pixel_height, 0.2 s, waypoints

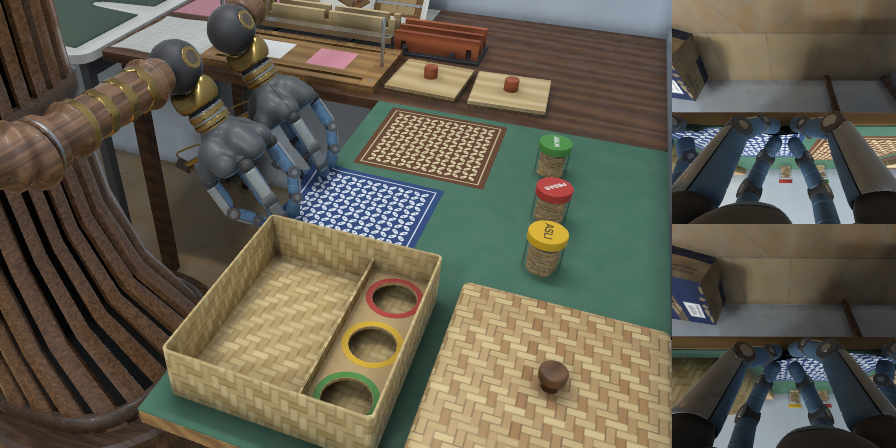R -94 629 863, 52 83 -21, 81 -39 44, 20, tips 0 -17 180, 22 0 179, 0 22 179, -21 0 179. L -30 629 1020, 52 83 -21, -28 40 87, 23, tips 0 25 179, 21 0 179, 0 -17 179, -21 0 179. Base. Camera 648, 0 60 80, 100 0 0

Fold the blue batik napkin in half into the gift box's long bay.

R277216018501500502495t500500499i494500500m500494500r506500500 L318165019501500502489t500494500i494500500m500506500r506500500 B500500500
